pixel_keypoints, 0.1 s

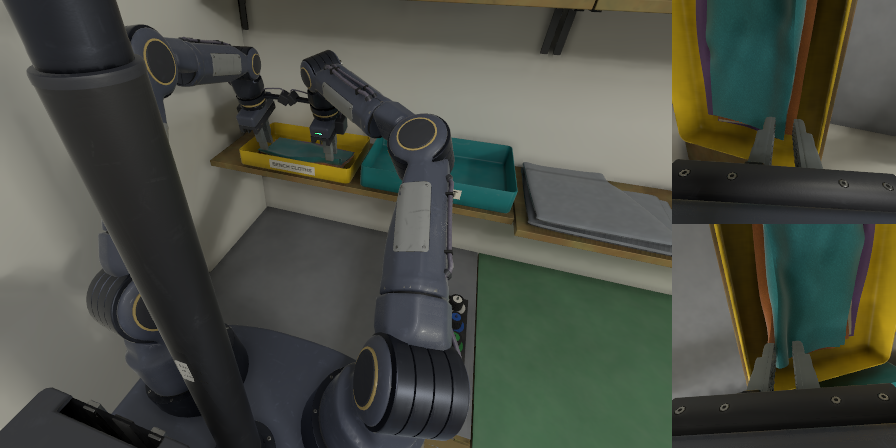R -12 -185 904, 8 59 80, 32 -78 54, 18. L -190 -224 949, 9 58 81, -32 78 -53, 18. Base. Camera 819, 1 -78 -62

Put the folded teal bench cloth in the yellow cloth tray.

R489327488492393491497378491 L417311489426376491432362491
